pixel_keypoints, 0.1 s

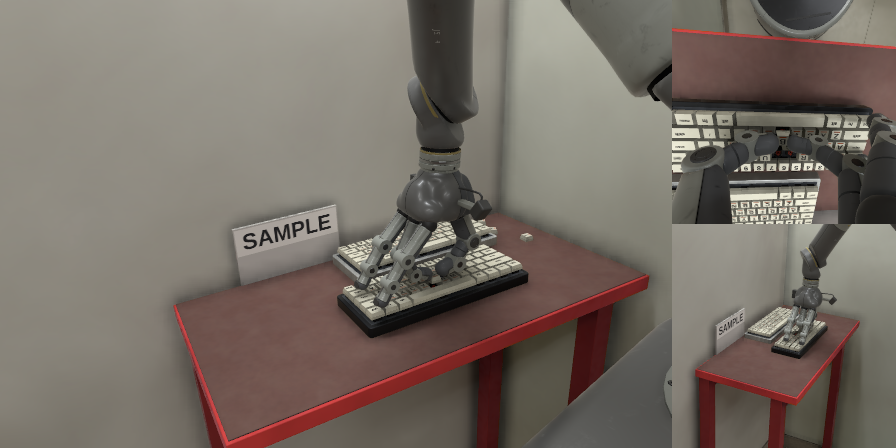R 153 82 814, 1 94 35, -90 17 -40, 9, tips 0 -19 158, 30 111 167, 0 14 160, -30 111 168. Camera 443, -8 -92 -38

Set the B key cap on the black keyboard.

R599470500601576498591580502t500502499i500500500m500496498r500500500
